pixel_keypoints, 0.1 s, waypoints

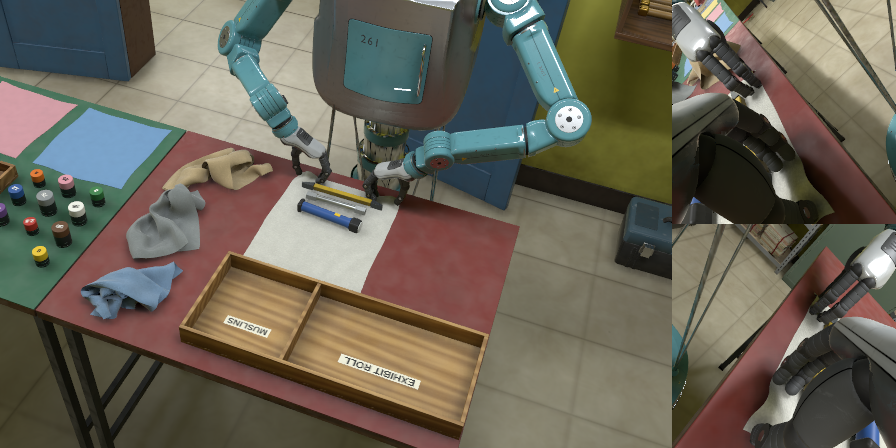R -67 -127 1895, -6 71 70, 93 29 -21, 40, tips 15 20 124, 21 75 125, 4 76 125. L 124 -66 1850, -6 71 71, 93 29 -21, 41, tips 15 -20 124, 21 -75 125, 4 -75 125. Base. Camera 2025, 6 -71 -70

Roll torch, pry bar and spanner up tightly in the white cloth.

R475369501470424499477426503t503531491i499478494m500488497 L554404502552461504545457499t503468490i499522494m500513497 B500500500
